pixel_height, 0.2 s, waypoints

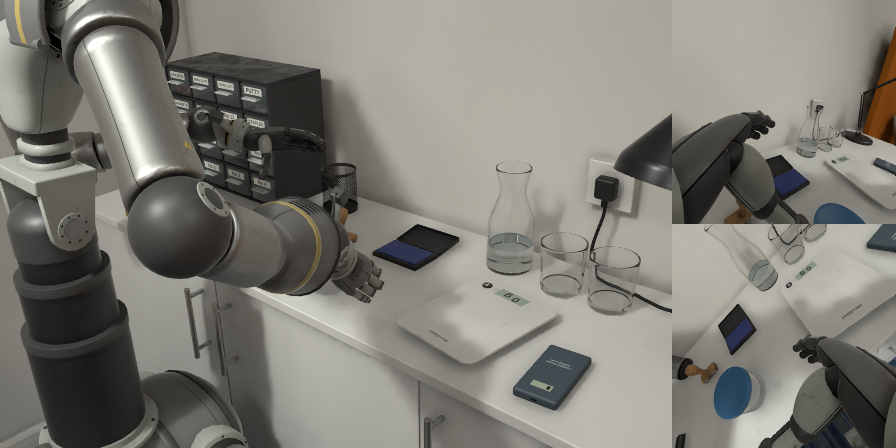R -25 529 1025, -38 36 85, 80 59 11, 81, tips 13 -28 93, 18 106 93, 3 106 94, -11 107 91, -25 102 73. L -102 457 1292, 53 56 -64, -85 27 -46, 81, tips 12 28 93, 18 -106 93, 3 -107 94, -11 -107 91, -25 -101 74. Camera 658, -2 41 91, 100 5 0

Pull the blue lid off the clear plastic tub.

R333268107515498474500t500500500i500500500m500500500r500500500l500500500 L298176181508509507500t500500500i500500500m500500500r500500500l500499498
